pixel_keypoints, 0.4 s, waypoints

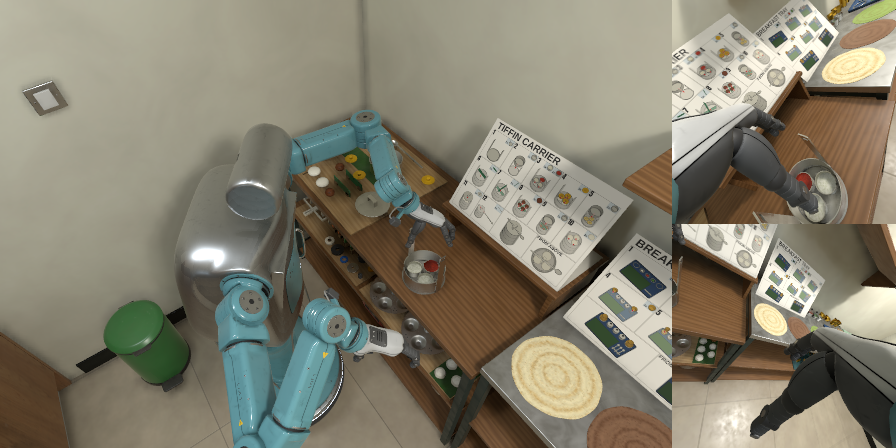R 104 287 928, 9 65 75, 99 -2 -10, 96, tips 15 -12 123, 21 106 124, 4 106 125. L 265 53 1229, 9 76 64, -100 7 5, 96, tips 16 12 123, 23 -104 125, 6 -105 126. Base. Camera 1947, -9 -65 -75

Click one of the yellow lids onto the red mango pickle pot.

R547659500t500500500i500500500 L590457516571507516605505515t500485501i500512500m500517499 B500500500
